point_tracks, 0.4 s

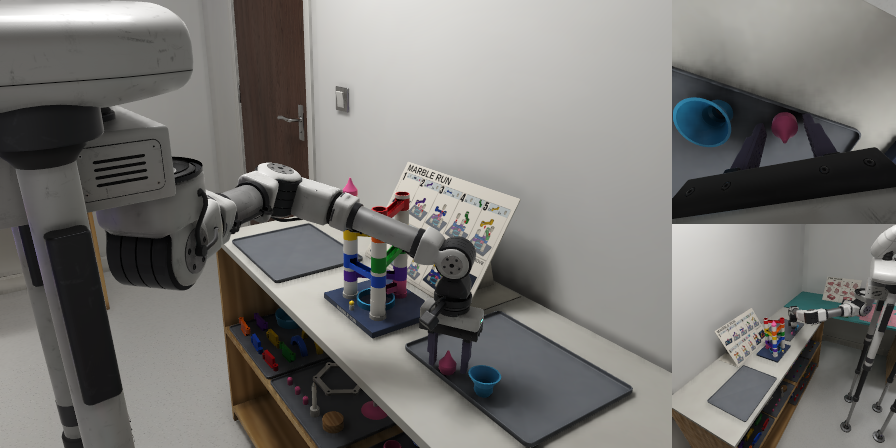R 220 270 1072, 1 93 35, -89 -15 43, 52. Base. Camera 662, -2 -94 -35
0: (451.1, 307.0, 1.029)
1: (465.5, 365.7, 1.056)
2: (429.7, 356.2, 1.087)
base: (0.000, 0.000, 0.000)

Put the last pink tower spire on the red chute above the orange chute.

0: (450.7, 307.0, 1.029)
1: (459.5, 364.2, 1.061)
2: (434.7, 357.7, 1.083)
